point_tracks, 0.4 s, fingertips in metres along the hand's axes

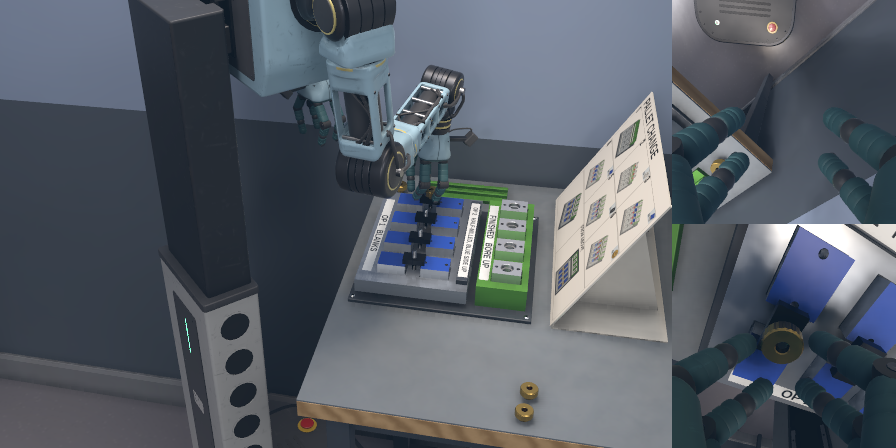R 172 -67 1691, -10 85 51, 24 52 -82, 34, tips 18 -26 131, 19 24 131, -19 16 129, -19 -16 129. L -35 -195 1794, 3 84 55, -58 -43 69, 52, tips 19 34 131, 19 -34 131, -19 -34 131, -19 34 131. Base. Camera 922, -3 -84 -55
0: (431.8, 134.1, 1.630)
1: (417.6, 182.4, 1.713)
2: (426.4, 195.9, 1.669)
3 thumb: (0.018, -0.026, 0.131)
4 index: (0.019, 0.024, 0.131)
5 middle: (-0.019, 0.016, 0.129)
6 ring: (-0.019, -0.016, 0.129)
10: (316.1, 76.9, 1.729)
11: (308.7, 124.1, 1.819)
12: (328.2, 136.2, 1.770)
13 thumb: (0.019, 0.034, 0.131)
14 index: (0.019, -0.034, 0.131)
15 middle: (-0.019, -0.034, 0.131)
16 ring: (-0.019, 0.034, 0.131)
base: (0.000, 0.000, 0.000)

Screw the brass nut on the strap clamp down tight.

0: (432.0, 134.3, 1.628)
1: (413.7, 187.9, 1.695)
2: (438.1, 195.3, 1.669)
3 thumb: (0.018, -0.025, 0.131)
4 index: (0.019, 0.026, 0.131)
5 middle: (-0.019, 0.025, 0.131)
6 ring: (-0.019, -0.025, 0.131)
10: (315.9, 76.9, 1.728)
11: (308.5, 124.0, 1.819)
12: (328.0, 136.2, 1.770)
